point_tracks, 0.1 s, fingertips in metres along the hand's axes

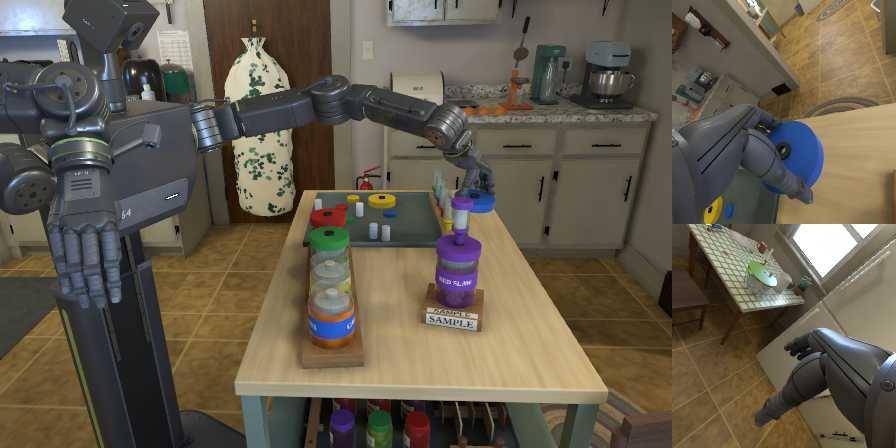R -250 55 552, 3 92 39, 33 37 -87, 81, tips 13 -10 103, 18 89 104, 3 90 105, -11 90 102, -24 88 86. L 314 -56 1104, 2 92 40, -84 23 -49, 81, tips 12 11 103, 18 -88 105, 3 -87 106, -11 -83 102, -23 -81 89. Base. Camera 1447, -2 -92 -39
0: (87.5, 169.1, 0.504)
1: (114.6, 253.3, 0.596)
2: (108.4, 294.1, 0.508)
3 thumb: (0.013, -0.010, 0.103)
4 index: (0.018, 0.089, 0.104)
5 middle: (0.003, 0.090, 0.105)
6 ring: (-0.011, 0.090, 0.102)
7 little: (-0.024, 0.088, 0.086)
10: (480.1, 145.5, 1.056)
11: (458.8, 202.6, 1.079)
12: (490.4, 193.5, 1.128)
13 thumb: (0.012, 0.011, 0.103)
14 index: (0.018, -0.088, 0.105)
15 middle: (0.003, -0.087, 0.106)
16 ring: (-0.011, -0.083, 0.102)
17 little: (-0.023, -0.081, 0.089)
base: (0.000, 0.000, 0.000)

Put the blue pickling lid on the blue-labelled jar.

0: (87.2, 169.3, 0.504)
1: (114.4, 253.4, 0.595)
2: (108.1, 294.3, 0.508)
10: (475.9, 122.5, 1.022)
11: (452.8, 180.4, 1.055)
12: (488.2, 175.0, 1.084)
13 thumb: (0.012, -0.003, 0.106)
14 index: (0.017, -0.083, 0.105)
15 middle: (0.003, -0.082, 0.105)
16 ring: (-0.010, -0.082, 0.102)
17 little: (-0.023, -0.081, 0.090)
